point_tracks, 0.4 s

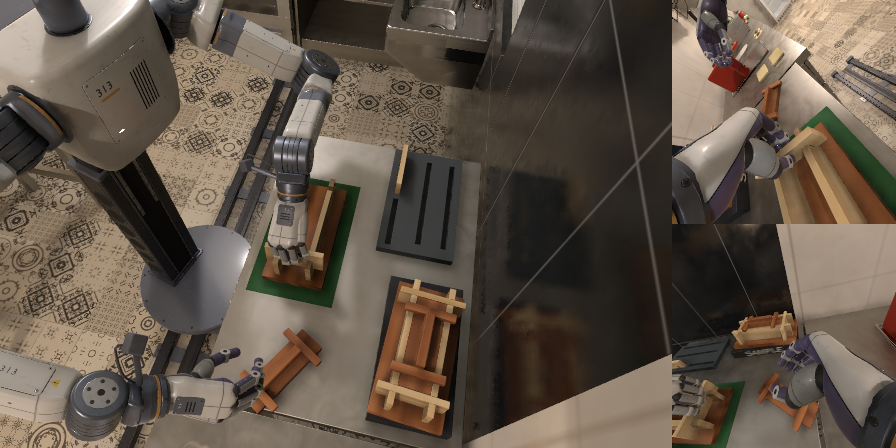R -151 226 742, 37 -23 90, 88 41 -25, 27, tips 15 25 124, 21 68 125, 4 68 125, -12 68 121, -28 70 109. L -100 60 973, 12 57 81, 27 -81 53, 7, tips 15 -34 124, 21 -56 125, 3 -55 125, -13 -55 121, -27 -52 109. Base. Camera 945, 1 -53 -85
0: (197.3, 402.9, 0.634)
1: (232.1, 352.8, 0.748)
2: (255.9, 366.7, 0.736)
3: (0.015, 0.025, 0.124)
4: (0.021, 0.068, 0.125)
5: (0.004, 0.068, 0.125)
6: (-0.012, 0.068, 0.121)
7: (-0.028, 0.070, 0.109)
10: (276.2, 218.9, 0.875)
11: (290.7, 245.7, 0.980)
12: (286.7, 256.1, 0.965)
13: (0.015, -0.034, 0.124)
14: (0.021, -0.056, 0.125)
15: (0.003, -0.055, 0.125)
16: (-0.013, -0.055, 0.121)
17: (-0.027, -0.052, 0.109)
base: (0.000, 0.000, 0.000)

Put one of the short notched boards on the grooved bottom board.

0: (197.2, 402.6, 0.634)
1: (231.9, 352.5, 0.748)
2: (255.9, 366.6, 0.736)
3: (0.015, 0.025, 0.125)
10: (275.1, 224.1, 0.877)
11: (290.1, 249.0, 0.983)
12: (287.2, 257.0, 0.973)
13: (0.015, -0.049, 0.119)
14: (0.020, -0.047, 0.122)
15: (0.004, -0.049, 0.122)
17: (-0.027, -0.053, 0.109)
